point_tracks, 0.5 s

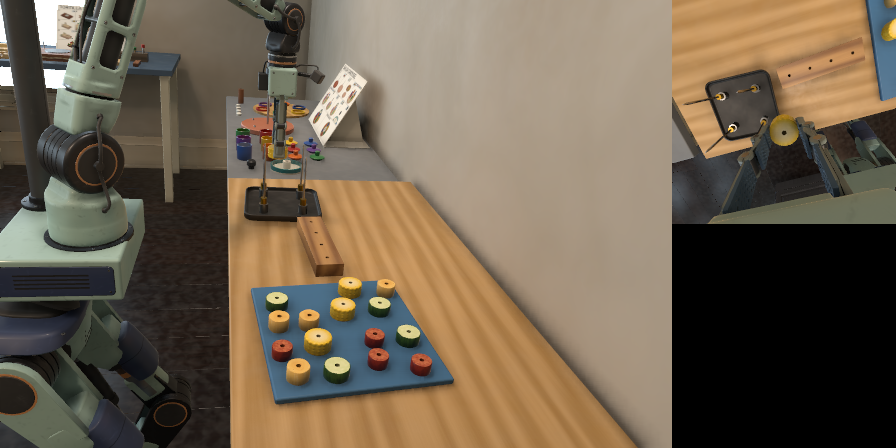R -135 -183 1254, -9 91 41, 17 42 -89, 44. Base. Camera 578, 9 -90 -42
0: (279.8, 92.9, 1.205)
1: (276.5, 140.8, 1.283)
2: (278.5, 148.6, 1.226)
base: (0.000, 0.000, 0.000)

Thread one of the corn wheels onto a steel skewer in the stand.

0: (269.6, 80.9, 1.311)
1: (267.1, 126.1, 1.385)
2: (268.4, 131.9, 1.336)
